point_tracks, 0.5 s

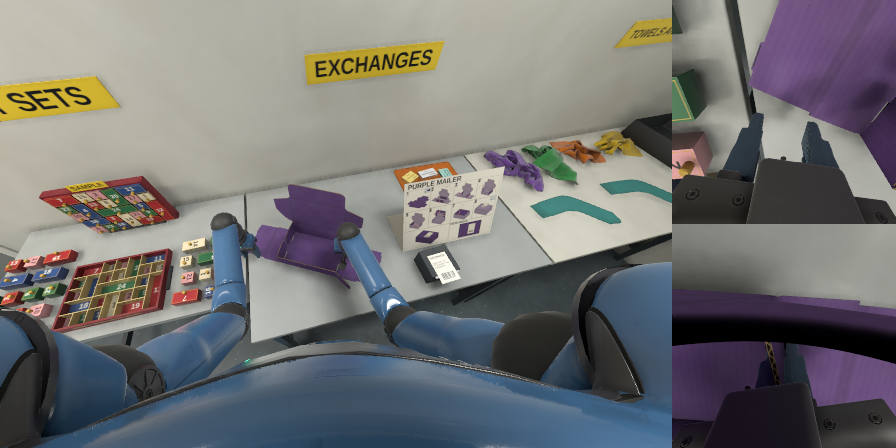R 40 125 944, 0 42 91, 100 2 0, 7. L -341 122 910, 9 55 83, 100 -4 -8, 42. Base. Camera 873, 0 -55 -83
0: (345.9, 243.1, 0.835)
1: (341.4, 252.7, 0.944)
2: (347.7, 252.8, 0.944)
10: (237.7, 238.5, 0.810)
11: (258.4, 252.8, 0.907)
12: (243.5, 253.2, 0.912)
base: (0.000, 0.000, 0.000)

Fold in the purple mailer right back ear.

0: (346.1, 244.1, 0.843)
1: (342.5, 253.8, 0.951)
2: (347.3, 253.9, 0.951)
10: (242.5, 232.2, 0.830)
11: (262.8, 243.2, 0.935)
12: (248.4, 243.5, 0.941)
